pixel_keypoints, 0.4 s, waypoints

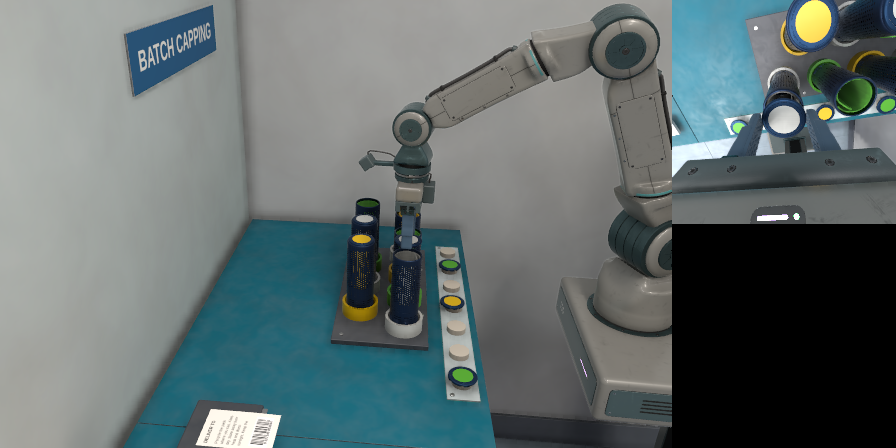R 142 22 1180, 0 90 43, 20 -42 89, 53. Base. Camera 756, 0 -90 -43

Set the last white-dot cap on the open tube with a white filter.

R573445506569541508571518504 B500500500
